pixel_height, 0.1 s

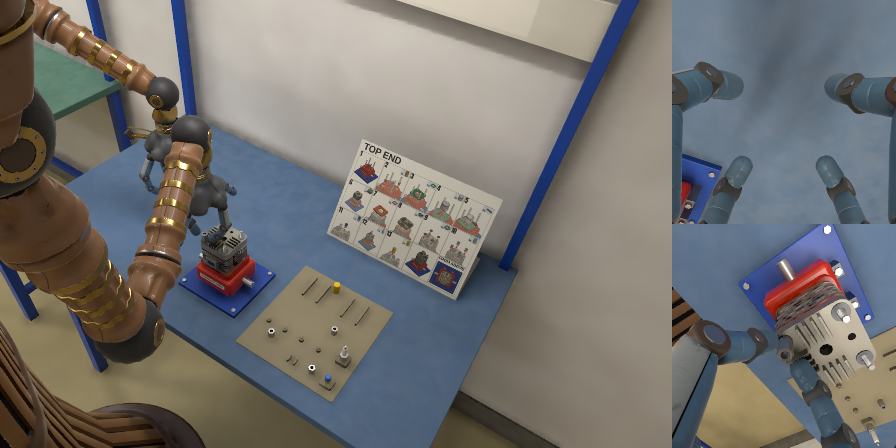R -239 918 890, 0 100 0, 94 0 -34, 24, tips 0 -21 179, 145 0 158, 0 23 179, -145 0 158. L -373 993 1160, 0 100 0, -63 0 78, 101, tips 0 60 179, 61 0 179, 0 -60 179, -60 0 179. Base. Camera 1108, 6 69 72, 100 -9 0

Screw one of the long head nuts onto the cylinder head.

R203231190500453500498t500500500i500500500m501499500r500500500 L175180115500500500499t500500500i501500500m500500500r500500500 B500500500
